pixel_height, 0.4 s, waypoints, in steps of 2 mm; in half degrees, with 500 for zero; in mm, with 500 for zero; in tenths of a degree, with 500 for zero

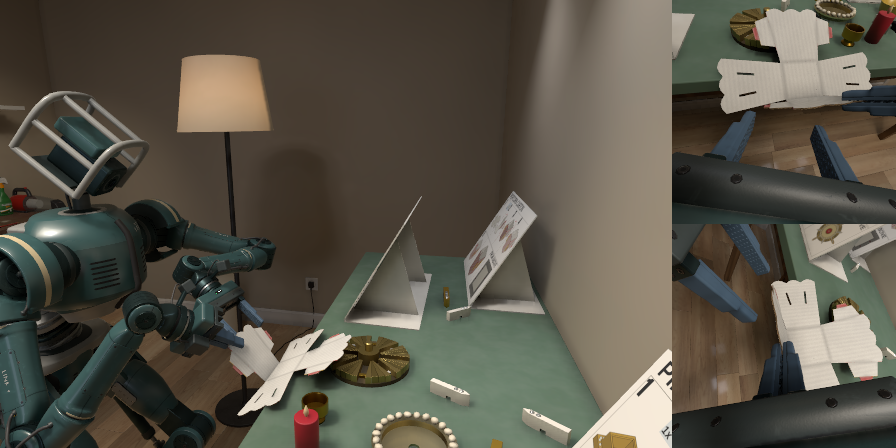R -214 440 827, 67 57 48, 71 -68 -18, 1. L -212 452 918, 73 54 -41, -55 10 -83, 66. Base. Camera 1291, 0 22 98, 100 1 0

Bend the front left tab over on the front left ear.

R236343425500500500502 L260341408501499499500
